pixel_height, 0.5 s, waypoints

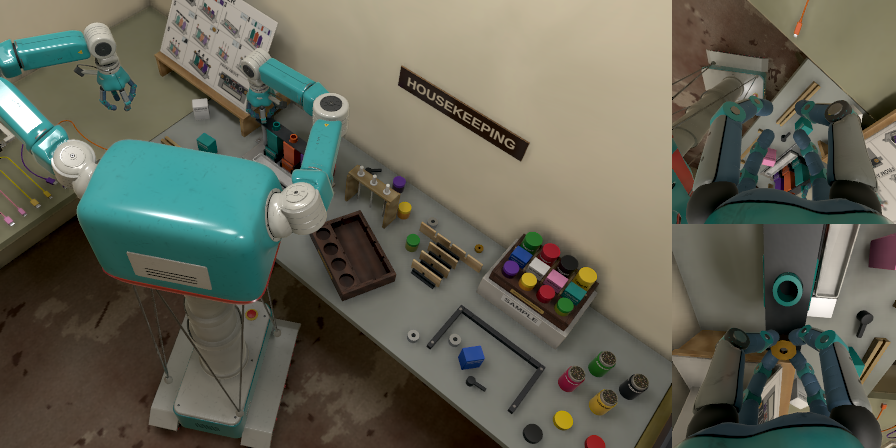R -168 1401 1346, 2 100 5, -99 3 -12, 19, tips 0 -16 122, 16 0 122, 0 16 122, -17 0 122. L -554 1274 1258, 1 100 -1, -67 1 75, 35, tips 0 24 123, 24 0 123, 0 -24 123, -24 0 123. Base. Camera 1545, 3 83 56, 100 -4 0

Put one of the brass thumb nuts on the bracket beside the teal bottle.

R263114142503626507485t500517490i472499482m499473482r528499481 L121101270500500500499t500500500i500500500m500500500r500500500 B500500500
